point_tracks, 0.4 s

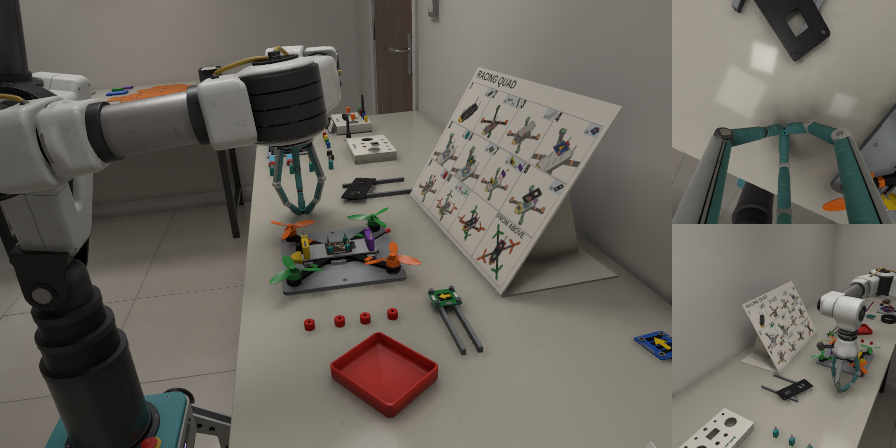R -72 -33 1067, 8 90 43, 12 42 -90, 5, tips 0 -8 199, 8 4 199, -7 5 200. Base. Camera 428, -8 -90 -42
0: (294.8, 153.7, 1.016)
1: (300.9, 205.3, 1.078)
2: (301.6, 209.7, 1.056)
3: (0.000, -0.008, 0.199)
4: (0.008, 0.004, 0.199)
5: (-0.007, 0.005, 0.200)
base: (0.000, 0.000, 0.000)

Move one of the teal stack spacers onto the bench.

0: (294.8, 153.7, 1.016)
1: (301.0, 205.1, 1.079)
2: (301.7, 209.9, 1.055)
3: (0.000, -0.009, 0.199)
4: (0.009, 0.005, 0.199)
5: (-0.009, 0.005, 0.200)
